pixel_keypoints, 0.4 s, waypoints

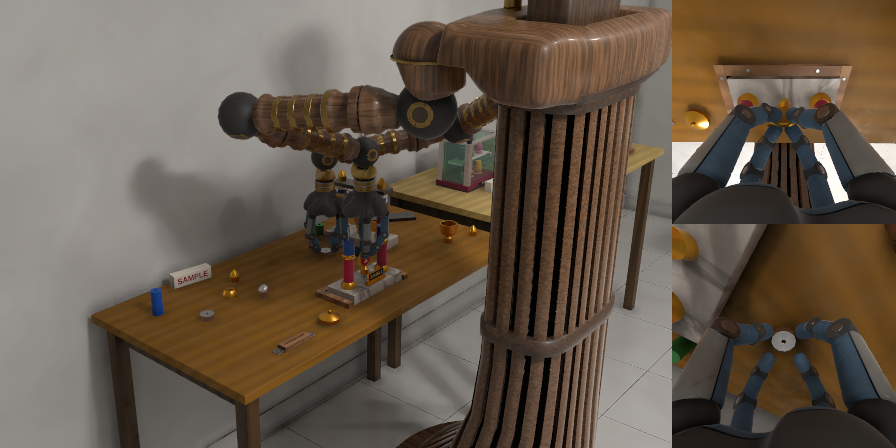R -33 63 2519, 0 93 36, -66 27 -70, 50, tips 0 -35 179, 35 0 179, 0 35 179, -34 0 179. L 80 73 2267, 2 94 34, -7 -34 94, 15, tips 0 18 179, 17 0 179, 0 -17 179, -16 0 179. Base. Camera 1713, -1 -93 -36

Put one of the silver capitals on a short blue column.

R488482503497531504480542501t500500500i500500500m500500500r500500500 L527480500527538498528542504t500498499i495499498m501503499r505501498 B500500500
